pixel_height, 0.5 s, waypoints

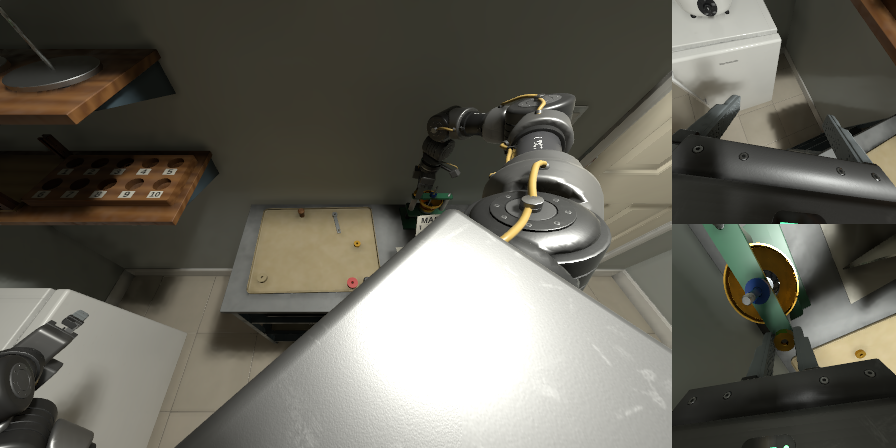R 324 635 619, 0 100 0, -25 0 -97, 25. L -547 473 67, -61 69 38, 54 0 84, 110. Base. Head -41 54. Camera 810, 0 81 59, 100 0 0

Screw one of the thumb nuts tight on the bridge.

R417191175500623500490 L045342337 B500500500
